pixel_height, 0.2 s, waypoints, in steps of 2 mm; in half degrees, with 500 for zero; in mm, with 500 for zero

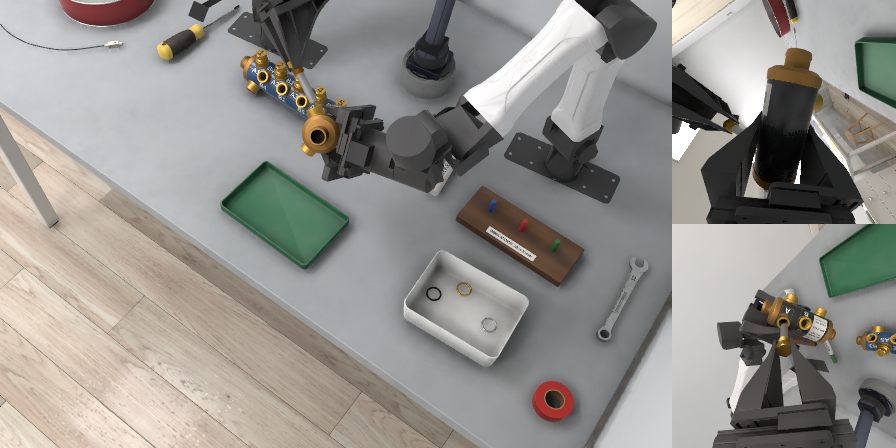R -45 764 734, 44 61 -66, -35 79 50, 17. L 5 856 693, -85 15 50, -23 75 -62, 52. Camera 1836, 2 85 52, 100 -2 0

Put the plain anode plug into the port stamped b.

R286054536508503483490 L326126490500500500490
